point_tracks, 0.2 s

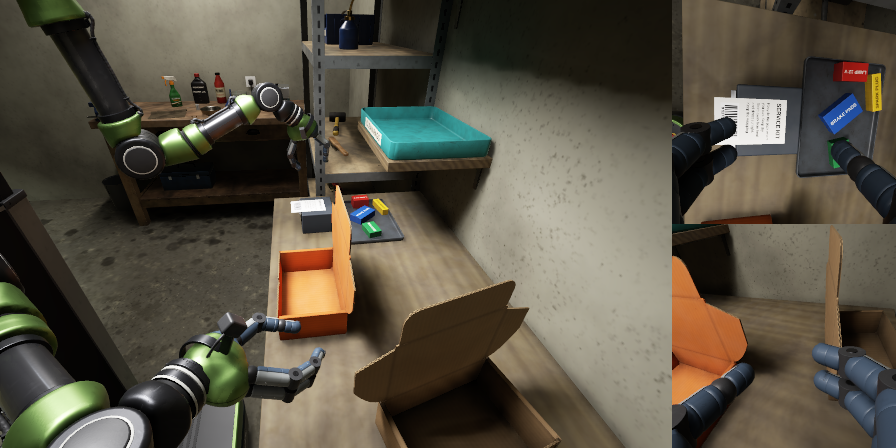R -49 169 432, 78 1 62, 54 49 -68, 44, tips 0 -31 145, 12 30 147, -12 30 147. L -79 -200 979, 17 70 69, 97 -23 -1, 72, tips 0 45 146, 12 -44 147, -12 -44 147. Base. Camera 599, 1 -84 -55
0: (212.2, 367.5, 0.357)
1: (290.2, 326.9, 0.454)
2: (311.4, 361.7, 0.410)
3: (0.000, -0.031, 0.145)
4: (0.012, 0.030, 0.147)
5: (-0.012, 0.030, 0.147)
10: (301.0, 125.7, 0.896)
11: (324.4, 157.0, 0.979)
12: (296.2, 163.7, 0.980)
13: (0.000, 0.045, 0.146)
14: (0.012, -0.044, 0.147)
15: (-0.012, -0.044, 0.147)
base: (0.000, 0.000, 0.000)

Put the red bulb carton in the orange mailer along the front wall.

0: (211.7, 369.1, 0.356)
1: (290.0, 328.1, 0.452)
2: (311.2, 363.0, 0.409)
3: (0.000, -0.032, 0.145)
10: (300.9, 125.7, 0.894)
11: (324.4, 157.0, 0.977)
12: (296.0, 163.8, 0.978)
13: (0.000, 0.046, 0.146)
14: (0.012, -0.045, 0.147)
base: (0.002, 0.005, -0.002)
